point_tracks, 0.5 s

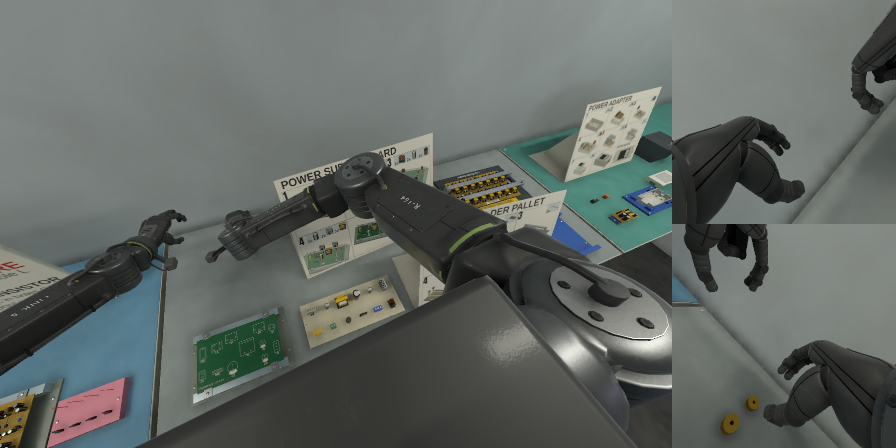R -286 21 673, -13 36 92, -46 -85 27, 41, tips 12 12 104, 19 66 105, 6 66 106, -9 34 56, -18 33 50. L -435 15 628, -3 9 100, 6 99 -9, 42, tips 13 -12 104, 20 -67 106, 5 -67 105, -8 -34 55, -18 -33 50. Base. Camera 1499, 0 -56 -83
0: (227.1, 214.2, 0.562)
1: (243.5, 238.8, 0.665)
2: (236.3, 221.4, 0.681)
3: (0.012, 0.012, 0.104)
4: (0.019, 0.066, 0.105)
5: (0.006, 0.066, 0.106)
6: (-0.009, 0.034, 0.056)
7: (-0.018, 0.033, 0.050)
10: (144.8, 224.7, 0.508)
11: (179.6, 239.4, 0.625)
12: (179.7, 217.4, 0.630)
13: (0.013, -0.012, 0.104)
14: (0.020, -0.067, 0.106)
15: (0.005, -0.067, 0.105)
16: (-0.008, -0.034, 0.055)
17: (-0.018, -0.033, 0.050)
base: (0.000, 0.000, 0.000)

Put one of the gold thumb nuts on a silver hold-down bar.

0: (232.2, 221.1, 0.626)
1: (248.0, 249.8, 0.710)
2: (244.2, 234.8, 0.741)
3: (0.012, 0.012, 0.105)
7: (-0.017, 0.033, 0.049)
10: (147.8, 228.0, 0.516)
11: (181.5, 241.2, 0.633)
12: (181.2, 219.3, 0.638)
16: (-0.008, -0.034, 0.056)
